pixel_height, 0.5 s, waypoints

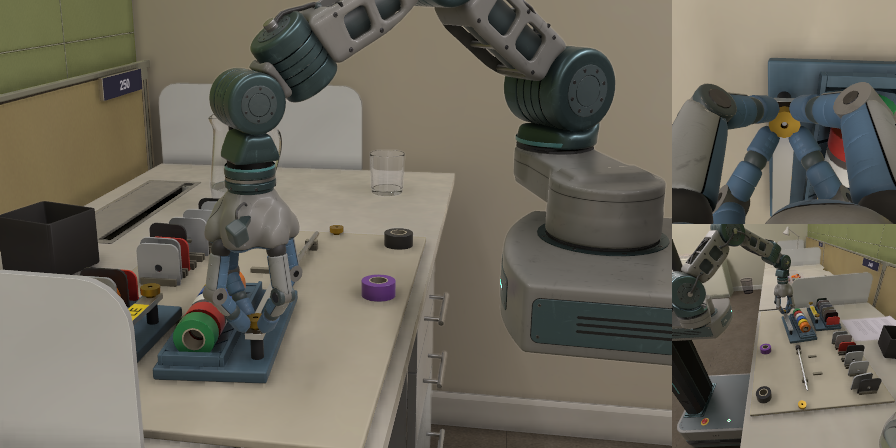R -102 395 938, 0 100 0, -66 0 75, 20, tips 0 -19 157, 20 0 156, 0 20 157, -19 0 156. Base. Camera 480, 0 29 96, 100 1 0

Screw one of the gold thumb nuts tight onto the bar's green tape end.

R255313086500625500486t500509496i488500495m500486494r513500494 B500500500
